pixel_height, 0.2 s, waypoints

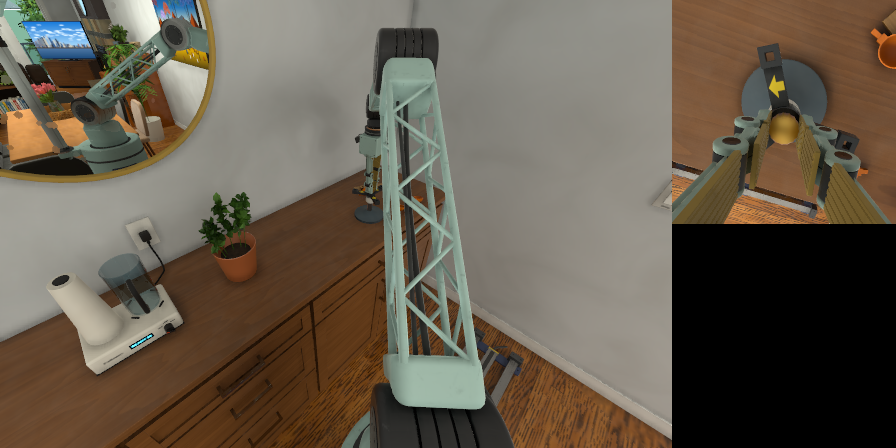R 158 620 1085, 0 100 -1, 58 0 82, 29. Camera 778, 0 61 79, 100 0 0

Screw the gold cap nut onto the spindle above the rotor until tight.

R371185159501543500471
